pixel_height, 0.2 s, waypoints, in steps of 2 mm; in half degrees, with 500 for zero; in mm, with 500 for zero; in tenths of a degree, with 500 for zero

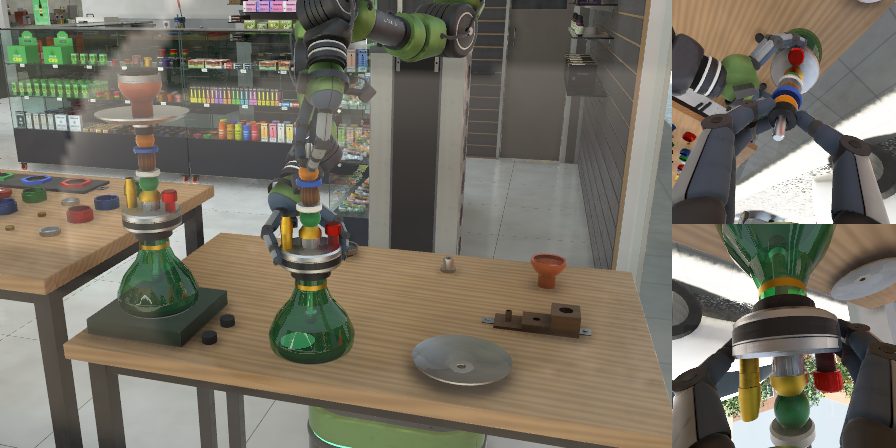R -47 401 1078, 25 62 -75, 95 0 32, 94, tips 0 -53 145, 12 58 146, -12 57 146. L -42 239 1077, -20 98 9, 25 14 -96, 21, tips 0 20 144, 12 -17 146, -12 -19 146. Base. Camera 1277, 0 31 95, 100 0 0

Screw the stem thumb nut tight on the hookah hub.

R308251438500500501485t500535497i500470499m500470499 L309156519500525500485t500468483i500526488m500526489 B500500500
